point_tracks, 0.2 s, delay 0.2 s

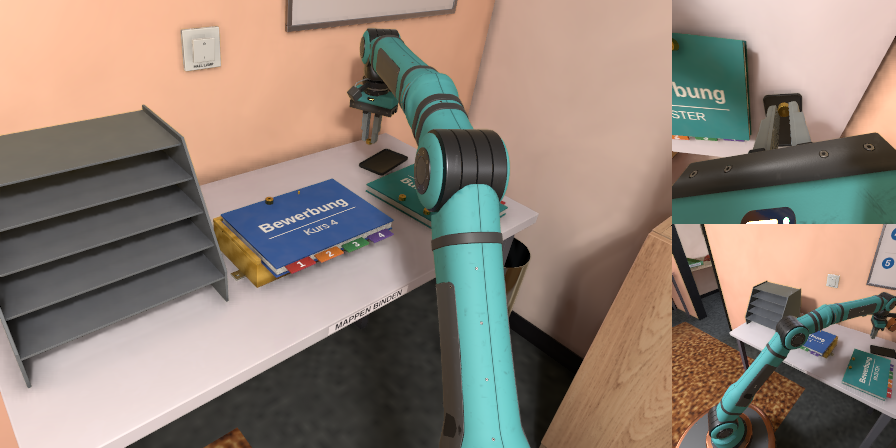R 87 -225 1307, -8 83 56, -88 -32 35, 15. Base. Camera 641, 8 -83 -56
0: (374.5, 90.2, 1.241)
1: (375.1, 137.3, 1.301)
2: (362.8, 133.9, 1.314)
base: (0.000, 0.000, 0.000)

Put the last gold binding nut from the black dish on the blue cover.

0: (354.9, 92.2, 1.157)
1: (355.9, 139.9, 1.229)
2: (344.1, 141.1, 1.218)
